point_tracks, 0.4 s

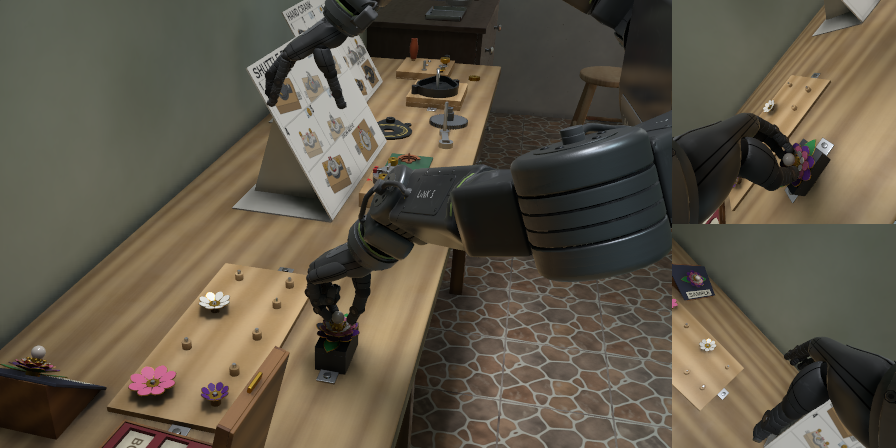R -42 -175 1043, 0 89 45, -99 -7 13, 81, tips 13 -10 103, 18 89 104, 3 90 105, -11 90 102, -24 88 86. L 6 111 923, 1 90 44, 86 22 -47, 17, tips 12 -24 104, 20 -54 105, 5 -55 105, -9 -35 52, -18 -33 48. Base. Camera 582, 1 -89 -45
0: (304.1, 13.1, 0.989)
1: (340.5, 101.2, 1.037)
2: (270.8, 97.8, 1.050)
3: (0.013, -0.010, 0.103)
4: (0.018, 0.089, 0.104)
5: (0.003, 0.090, 0.105)
6: (-0.011, 0.090, 0.102)
7: (-0.024, 0.088, 0.086)
10: (339.2, 226.2, 0.870)
11: (353.0, 316.0, 0.914)
12: (327.5, 307.8, 0.931)
13: (0.012, -0.024, 0.104)
14: (0.020, -0.054, 0.105)
15: (0.005, -0.055, 0.105)
16: (-0.009, -0.035, 0.052)
17: (-0.018, -0.033, 0.048)
base: (0.000, 0.000, 0.000)

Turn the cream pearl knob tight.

0: (304.2, 13.2, 0.990)
1: (340.4, 101.3, 1.037)
2: (270.8, 97.8, 1.051)
10: (337.7, 225.1, 0.872)
11: (352.0, 306.6, 0.933)
12: (323.8, 311.5, 0.924)
13: (0.012, -0.025, 0.104)
15: (0.006, -0.055, 0.105)
16: (-0.009, -0.035, 0.053)
17: (-0.018, -0.033, 0.050)
